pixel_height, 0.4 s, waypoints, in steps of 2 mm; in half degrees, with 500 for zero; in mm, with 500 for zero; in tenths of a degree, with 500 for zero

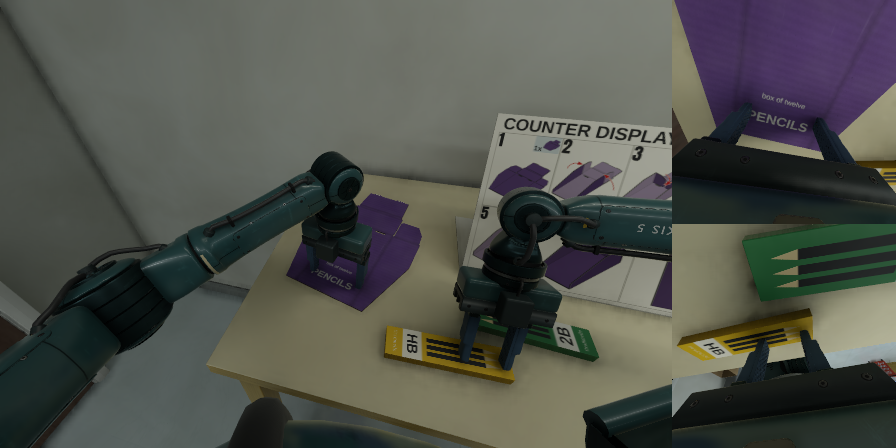R 214 397 184, -10 91 -40, 98 1 -22, 45. L 2 412 348, 0 100 1, 90 0 -44, 86. Base. Camera 1287, 0 64 77, 100 0 0

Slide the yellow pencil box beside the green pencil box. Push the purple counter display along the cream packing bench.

R521367443499500500501 L333311434498477501500 B500500500
